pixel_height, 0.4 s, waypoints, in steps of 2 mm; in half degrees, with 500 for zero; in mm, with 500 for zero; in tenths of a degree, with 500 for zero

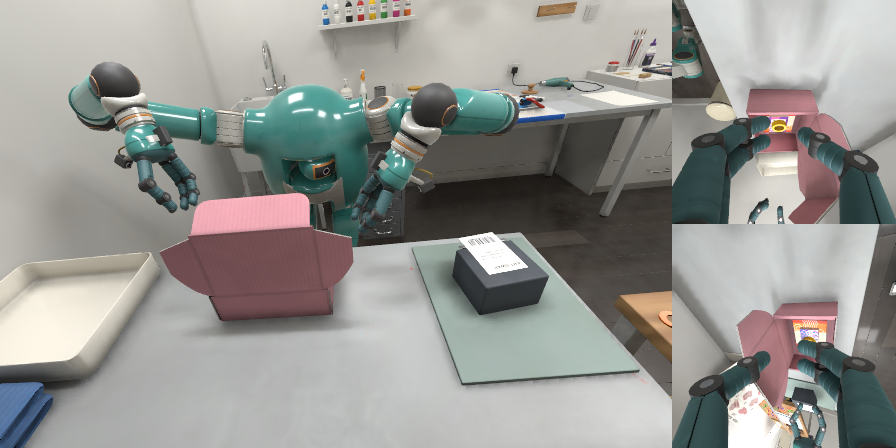R -326 262 501, 34 86 -39, 15 36 92, 29, tips 0 -24 145, 12 23 147, -12 22 147. L 21 330 490, -54 83 -11, 4 -10 -99, 29, tips 0 24 145, 12 -23 146, -12 -22 146. Base. Camera 1293, -5 56 83, 100 9 0

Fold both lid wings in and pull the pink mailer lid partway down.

R154239496532504491501t500500500i500500500m500501500 L369239489514478488501t500501500i500499500m500500500 B500500500
